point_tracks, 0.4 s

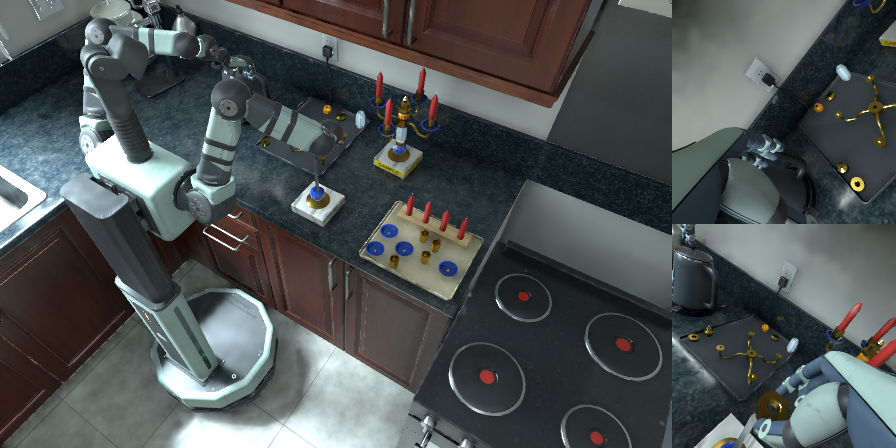R -52 -225 1374, -36 44 82, 40 -72 57, 16, tips 13 19 105, 13 58 105, 6 37 56, -9 35 50. L -304 -448 1511, 1 62 78, -54 66 -52, 81, tips 13 10 103, 18 -89 104, 3 -89 105, -11 -90 102. Base. Camera 1212, -1 -62 -78
0: (331.9, 120.7, 1.276)
1: (314.7, 150.1, 1.364)
2: (319.8, 142.3, 1.384)
3: (0.013, 0.019, 0.105)
4: (0.013, 0.058, 0.105)
5: (0.006, 0.037, 0.056)
6: (-0.009, 0.035, 0.050)
10: (233.9, 50.0, 1.417)
11: (230.3, 92.0, 1.486)
12: (250.5, 76.1, 1.537)
13: (0.013, 0.010, 0.103)
14: (0.018, -0.089, 0.104)
15: (0.003, -0.089, 0.105)
16: (-0.011, -0.090, 0.102)
base: (0.000, 0.000, 0.000)

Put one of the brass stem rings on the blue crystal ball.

0: (328.5, 122.3, 1.285)
1: (312.6, 149.8, 1.377)
2: (315.6, 145.3, 1.389)
3: (0.013, 0.024, 0.104)
4: (0.013, 0.052, 0.104)
10: (233.9, 50.1, 1.417)
11: (230.3, 92.1, 1.485)
12: (250.5, 76.1, 1.537)
